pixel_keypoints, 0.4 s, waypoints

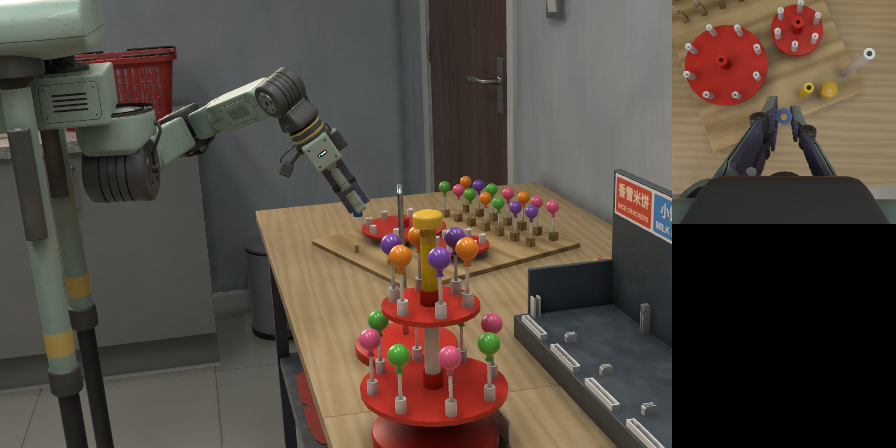R 37 -42 1638, 55 78 30, 13 27 -95, 16. Base. Camera 544, -6 -96 -28

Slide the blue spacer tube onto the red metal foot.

R489329411527413408528419410
